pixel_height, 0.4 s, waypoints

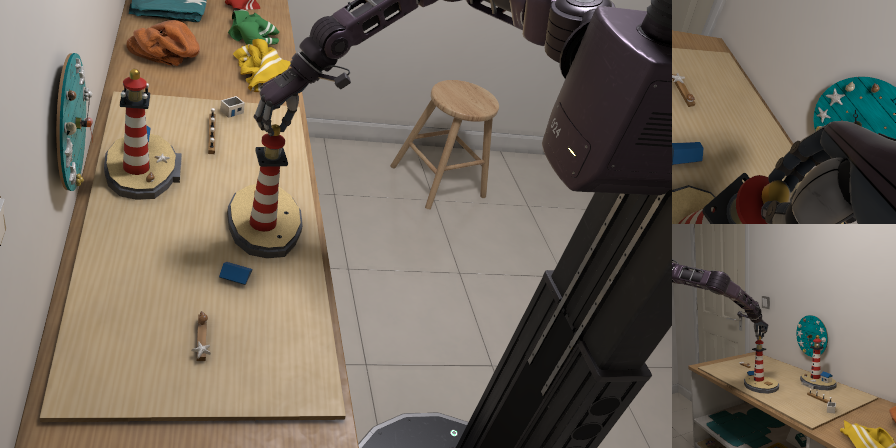R 10 748 1151, 0 100 0, -88 0 -47, 13, tips 12 27 104, 19 52 105, 5 53 104, -9 36 47, -18 35 43. Base. Camera 1032, 11 64 76, 99 -17 0

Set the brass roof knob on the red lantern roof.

R275127284501556500487t501514495i500493497m500493497r500499500l500500500 B500500500
